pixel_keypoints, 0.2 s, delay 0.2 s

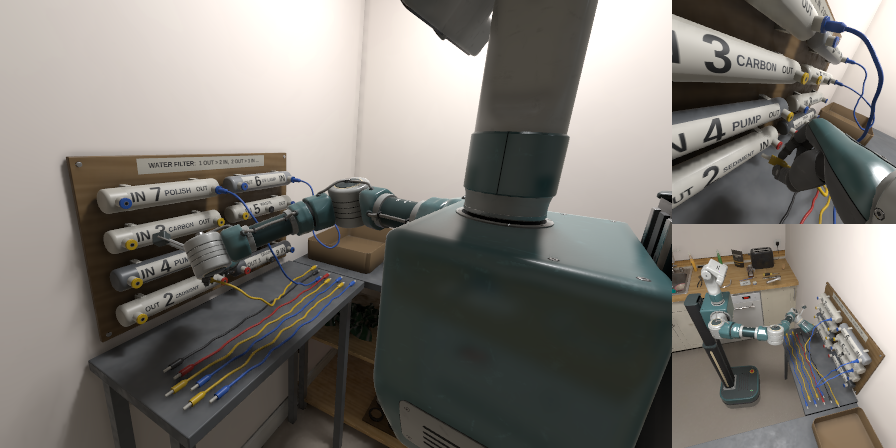R -323 138 777, -39 73 56, 12 -56 82, 1, tips 16 35 125, 16 60 125, 7 44 67, -10 42 59, -21 41 54. Base. Camera 505, 5 -96 -27

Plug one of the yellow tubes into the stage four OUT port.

R395522518388566541391560530t499504499i501495499m500500500r500500499l500500500 B500500500
